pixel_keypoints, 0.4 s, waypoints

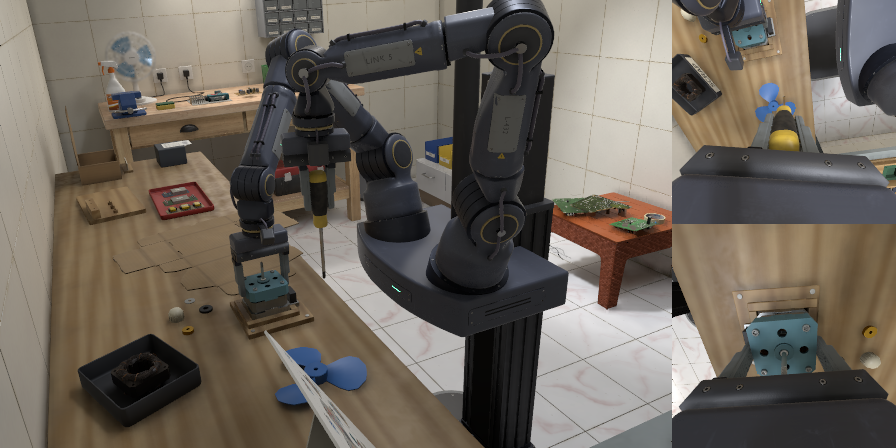R -152 127 1199, 5 92 38, -90 20 -39, 84. L -29 -39 984, 5 92 38, 99 -11 13, 29. Base. Camera 640, -5 -92 -38

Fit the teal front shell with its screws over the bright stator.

R422514503448584501407600504 L478364500488464498476466502 B500500500
